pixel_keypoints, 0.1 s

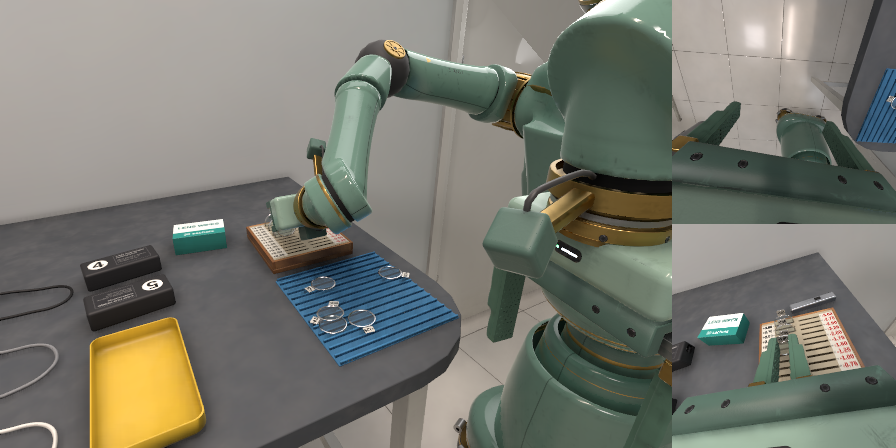R -82 -13 708, -41 10 91, 89 -19 42, 13. L 158 109 290, 1 91 42, -33 -40 86, 110. Camera 358, -1 -91 -42

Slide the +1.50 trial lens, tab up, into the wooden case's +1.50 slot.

R476476501444490503459486500 L765498501659645500810847501
